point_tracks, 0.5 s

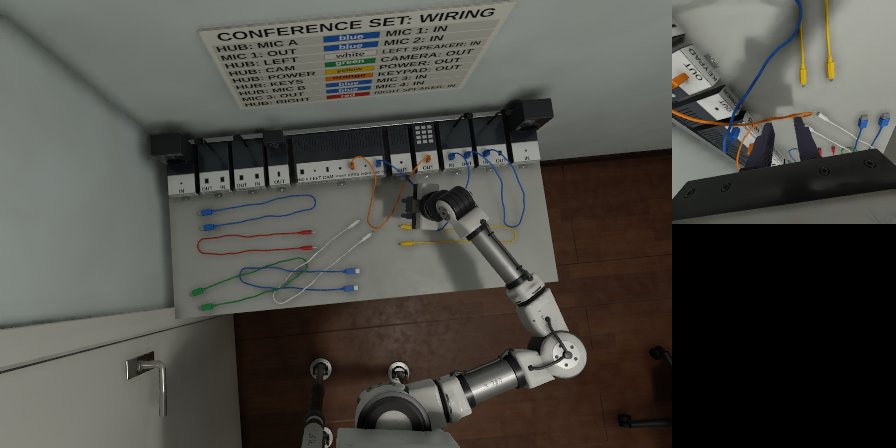R 185 -41 1220, -33 0 94, -5 100 -2, 28. Base. Camera 1319, 0 -13 -99
0: (429.5, 205.6, 1.107)
1: (406.0, 198.1, 1.221)
2: (405.2, 216.4, 1.220)
base: (0.000, 0.000, 0.000)

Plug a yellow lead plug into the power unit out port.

0: (470.5, 225.6, 1.193)
1: (429.0, 216.1, 1.271)
2: (427.4, 233.5, 1.266)
